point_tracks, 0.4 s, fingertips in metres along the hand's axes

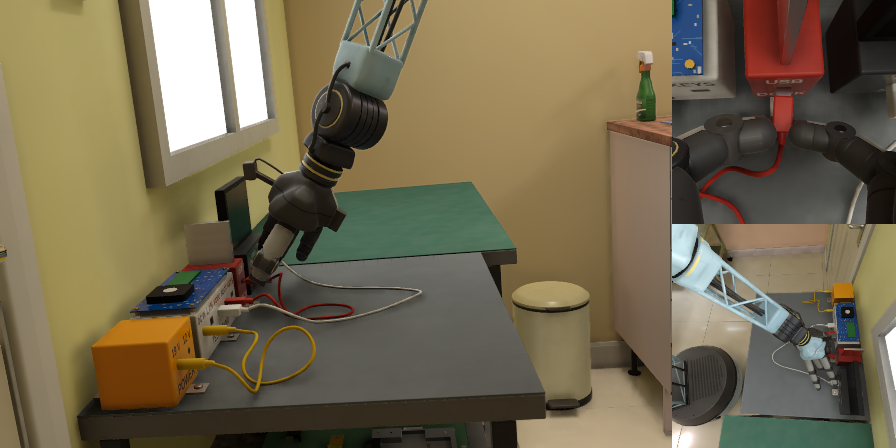R -111 78 1088, -47 83 30, 18 -25 95, 8, tips 0 -18 158, 30 107 171, 0 14 160, -30 126 155. Camera 1126, -10 -98 -20
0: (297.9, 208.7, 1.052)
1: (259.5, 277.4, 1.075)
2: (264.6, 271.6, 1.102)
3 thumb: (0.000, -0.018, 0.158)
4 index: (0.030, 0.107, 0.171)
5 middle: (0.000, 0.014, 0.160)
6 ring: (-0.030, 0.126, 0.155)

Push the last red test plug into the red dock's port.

0: (298.0, 209.1, 1.051)
1: (260.4, 277.1, 1.077)
2: (263.9, 272.9, 1.096)
3 thumb: (0.000, -0.012, 0.155)
4 index: (0.030, 0.114, 0.166)
5 middle: (0.000, 0.003, 0.155)
6 ring: (-0.030, 0.126, 0.156)
